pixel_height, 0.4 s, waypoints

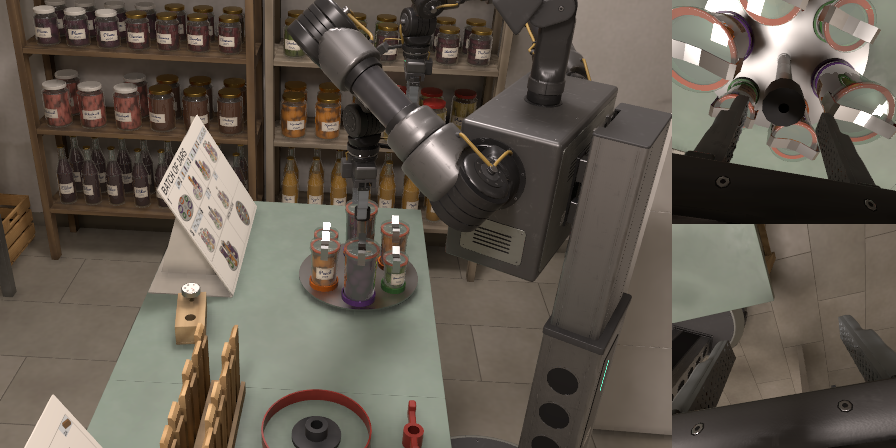R 224 691 1865, 1 100 0, 3 0 100, 92. L 84 795 1470, 0 100 0, 12 0 -99, 60. Base. Camera 993, 2 50 87, 100 -4 0

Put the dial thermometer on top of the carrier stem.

R410100301 L298220186500455500500 B500500500
